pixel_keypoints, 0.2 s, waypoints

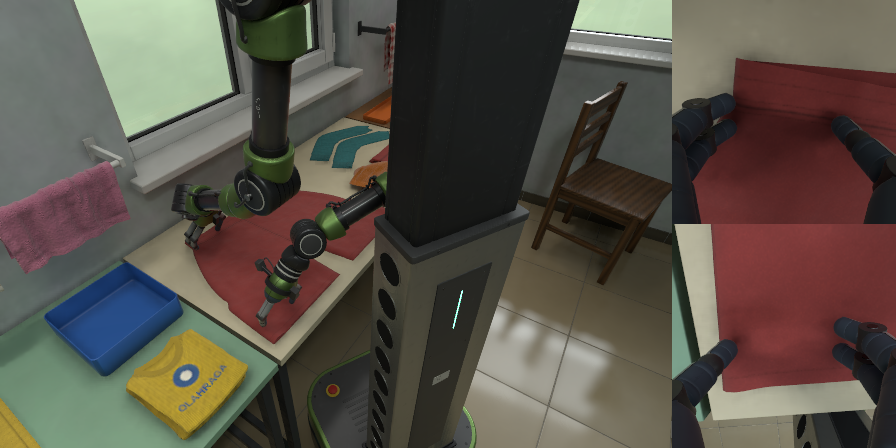R -150 214 1016, -21 65 73, 57 -53 63, 78, tips 0 -48 146, 12 48 147, -12 48 147. L -405 36 1255, -28 60 75, 57 -52 63, 78, tips 0 48 146, 12 -47 147, -12 -47 147. Base. Camera 979, -3 -78 -62

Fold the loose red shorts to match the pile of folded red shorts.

R445588499428645502452608497t500503500i500497500m500497500 L371480501381504498359528503t500500499i500500500m500500500 B500500500
